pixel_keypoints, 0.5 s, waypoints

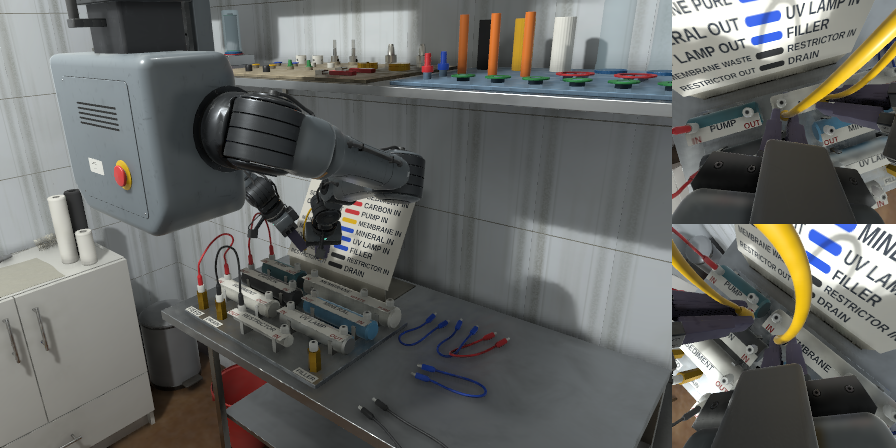R -41 81 1507, -7 58 81, 99 -3 11, 11. L -102 60 1545, 52 71 48, 37 32 -87, 12. Base. Camera 1615, -3 -94 -35

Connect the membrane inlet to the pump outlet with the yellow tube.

R476516539473548540481548538 L435502542459541551456537543 B500500500
